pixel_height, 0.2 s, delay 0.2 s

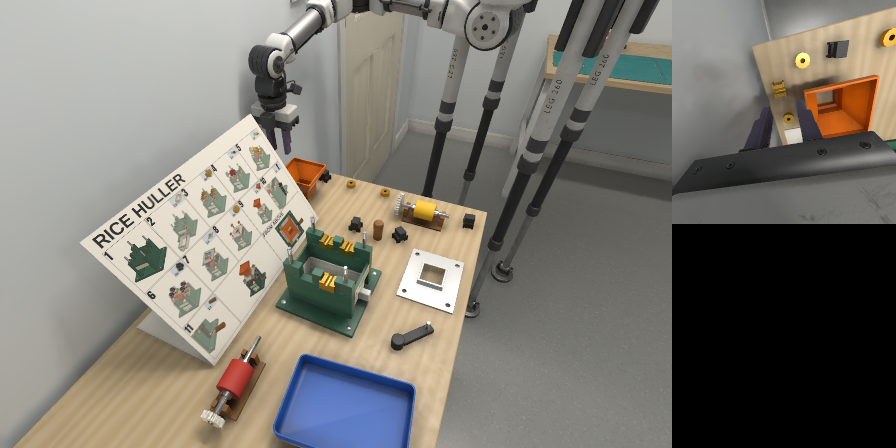R -164 504 826, 0 100 0, 91 0 -41, 34. Base. Camera 614, -2 69 72, 100 2 0

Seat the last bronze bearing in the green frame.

R279161061499501500500 B500500500
